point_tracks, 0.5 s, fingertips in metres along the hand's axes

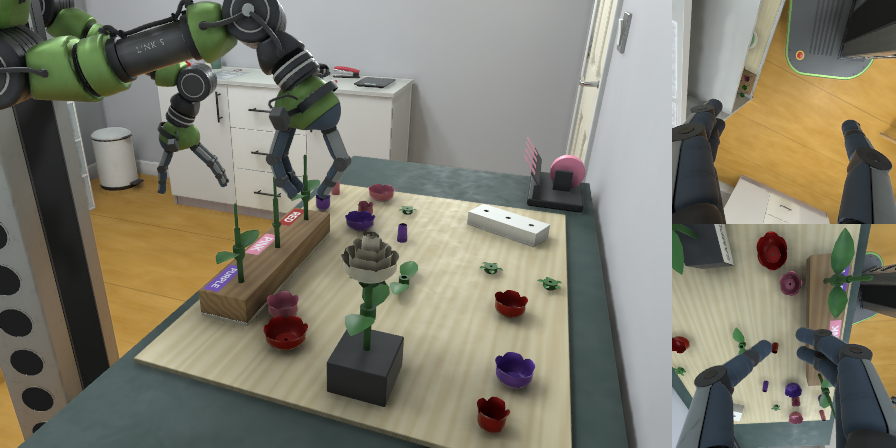R -39 -54 764, 0 91 42, -94 -15 31, 26, tips 0 -22 145, 12 21 147, -12 21 146. L -335 -95 1249, 15 90 42, -99 13 7, 126, tips 0 75 145, 12 -74 147, -12 -74 147. Base. Camera 1308, 0 -91 -42
0: (306.5, 101.0, 0.714)
1: (323.1, 187.5, 0.757)
2: (293.1, 183.4, 0.772)
3 thumb: (0.000, -0.022, 0.145)
4 index: (0.012, 0.021, 0.147)
5 middle: (-0.012, 0.021, 0.146)
10: (177.5, 132.6, 1.199)
11: (161.1, 186.6, 1.254)
12: (221.9, 178.2, 1.243)
13 thumb: (0.000, 0.075, 0.145)
14 index: (0.012, -0.074, 0.147)
15 middle: (-0.012, -0.074, 0.147)
base: (0.000, 0.000, 0.000)

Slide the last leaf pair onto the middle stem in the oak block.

0: (384.2, 149.1, 0.771)
1: (395.8, 227.3, 0.813)
2: (366.6, 222.2, 0.829)
3 thumb: (0.000, -0.023, 0.145)
4 index: (0.012, 0.022, 0.146)
